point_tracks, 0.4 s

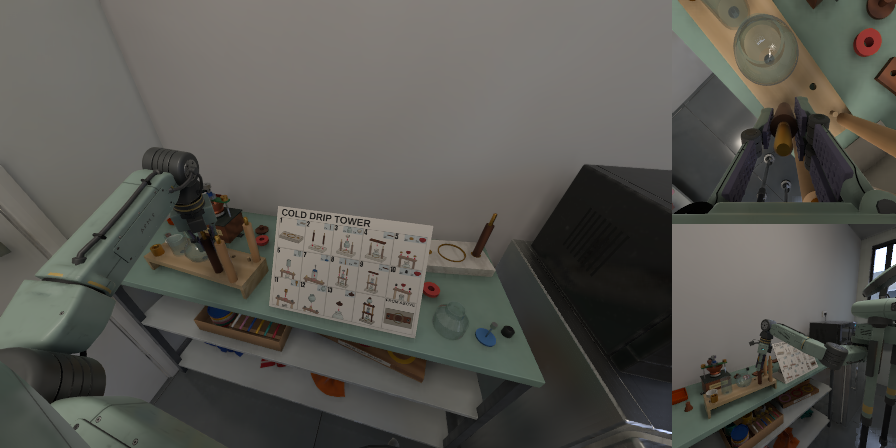R -354 53 616, -14 67 73, 83 -32 45, 23. Base. Camera 1345, 0 -82 -57
0: (192.3, 211.7, 0.528)
1: (197.7, 245.2, 0.606)
2: (214.7, 239.7, 0.625)
base: (0.000, 0.000, 0.000)

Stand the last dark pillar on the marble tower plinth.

0: (186.5, 196.3, 0.506)
1: (195.5, 232.3, 0.587)
2: (208.1, 228.5, 0.600)
